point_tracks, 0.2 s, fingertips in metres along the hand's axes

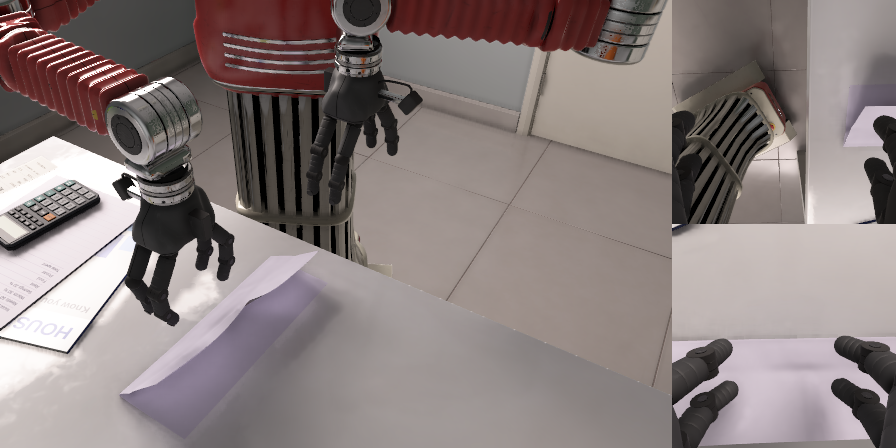R -188 80 767, -1 79 62, 53 -52 67, 75, tips 18 -46 147, 18 45 146, -18 46 146, -18 -45 146. L 26 -82 864, -1 78 63, -57 51 -64, 126, tips 18 74 146, 18 -74 147, -18 -74 147, -18 74 147. Camera 620, 1 -78 -63
0: (171.3, 210.4, 0.693)
1: (158.7, 309.5, 0.735)
2: (211.4, 265.1, 0.799)
3 thumb: (0.018, -0.046, 0.147)
4 index: (0.018, 0.045, 0.146)
5 middle: (-0.018, 0.046, 0.146)
6 ring: (-0.018, -0.045, 0.146)
10: (356.2, 87.2, 0.788)
11: (323.4, 189.3, 0.817)
12: (380.6, 142.9, 0.911)
13 thumb: (0.018, 0.074, 0.146)
14 index: (0.018, -0.074, 0.147)
15 middle: (-0.018, -0.074, 0.147)
16 ring: (-0.018, 0.074, 0.147)

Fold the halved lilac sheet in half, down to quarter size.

0: (178.6, 203.8, 0.699)
1: (166.1, 302.1, 0.742)
2: (217.6, 258.4, 0.805)
4 index: (0.018, 0.046, 0.147)
5 middle: (-0.018, 0.045, 0.146)
6 ring: (-0.018, -0.046, 0.146)
10: (356.1, 87.3, 0.789)
11: (323.3, 189.4, 0.817)
12: (380.5, 143.0, 0.911)
13 thumb: (0.018, 0.073, 0.146)
